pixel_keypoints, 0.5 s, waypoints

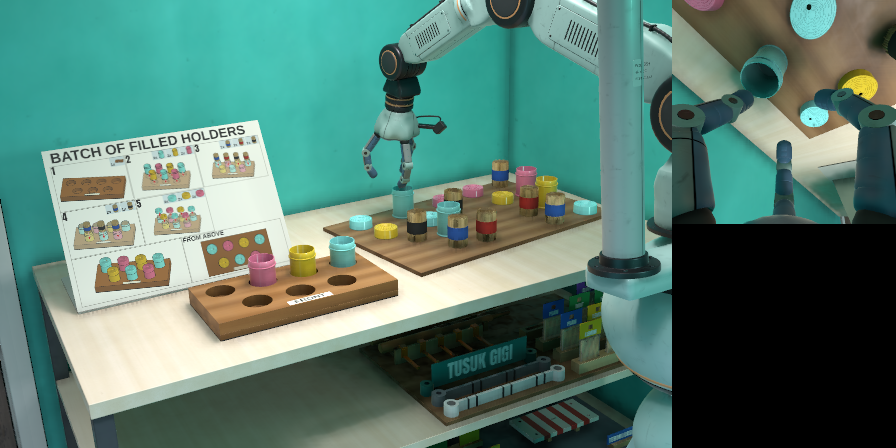R 123 -109 1786, -5 88 46, -61 34 -72, 66, tips 0 -41 146, 36 20 147, -35 21 146. Base. Camera 602, -5 -94 -33

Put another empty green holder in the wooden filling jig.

R570349518576415519553434518i500500500m500500500 B500500500
